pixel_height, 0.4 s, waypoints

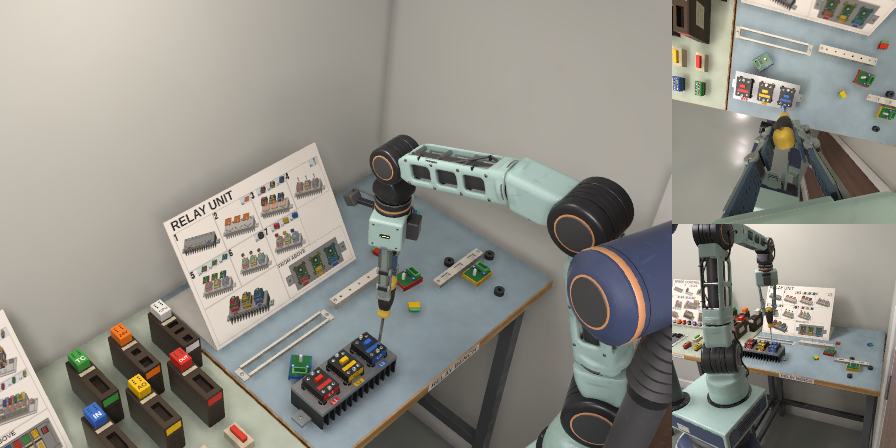R 135 1105 1115, 2 100 -2, 30 1 95, 31. Base. Camera 1382, 2 65 76, 100 -4 0

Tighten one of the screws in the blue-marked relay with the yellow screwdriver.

R386281276500402499491
